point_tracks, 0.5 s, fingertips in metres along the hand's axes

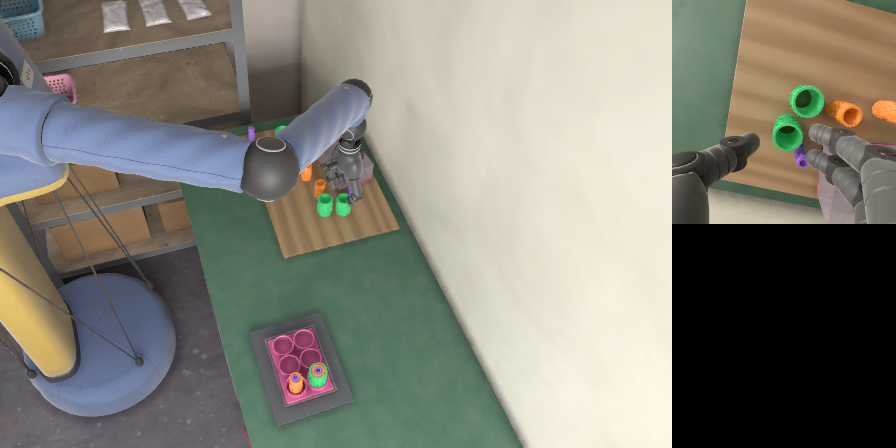R 24 -96 1789, -6 59 81, -48 -72 49, 53, tips 0 -38 176, 15 37 178, -15 37 178. Camera 2363, 5 -59 -81
0: (346.3, 162.2, 1.693)
1: (349.4, 198.8, 1.771)
2: (337.1, 181.3, 1.807)
3 thumb: (0.000, -0.038, 0.176)
4 index: (0.015, 0.037, 0.178)
5 middle: (-0.015, 0.037, 0.178)

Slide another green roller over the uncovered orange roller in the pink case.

0: (346.5, 161.9, 1.704)
1: (349.7, 198.3, 1.782)
2: (337.5, 180.8, 1.818)
3 thumb: (0.000, -0.039, 0.176)
4 index: (0.015, 0.038, 0.178)
